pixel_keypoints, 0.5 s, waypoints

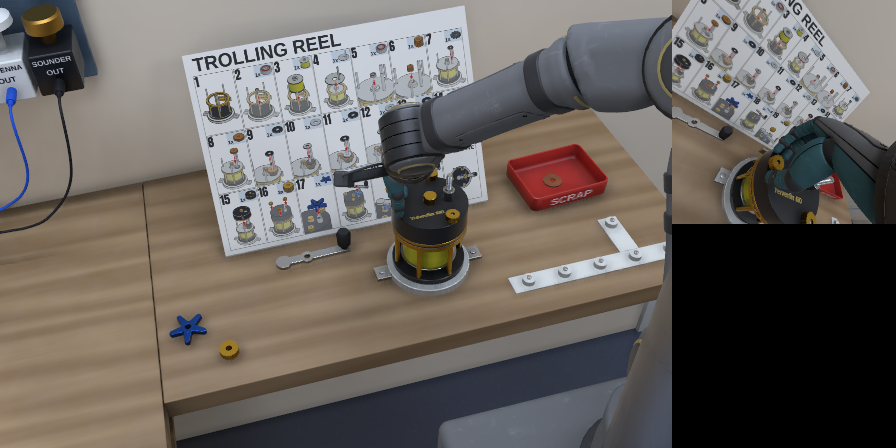R 82 -32 1014, 6 71 70, 4 -71 71, 23, tips 11 21 105, 20 56 105, 5 57 106. Base. Camera 1658, -6 -71 -70

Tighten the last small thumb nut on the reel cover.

R560358500574470508547458492t501501500m501500500 B500500500
